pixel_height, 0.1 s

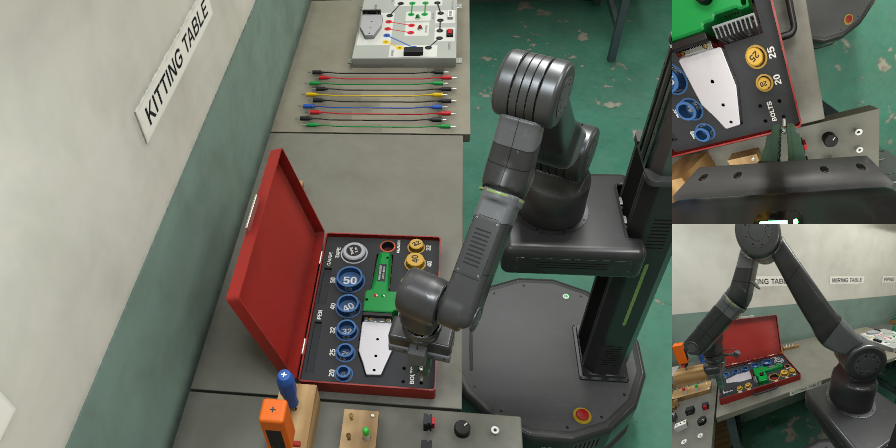R 61 1109 672, 0 100 0, 95 0 -30, 8. Base. Camera 1191, -7 72 69, 100 9 0

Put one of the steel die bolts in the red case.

R420368078500500500492 B500500500
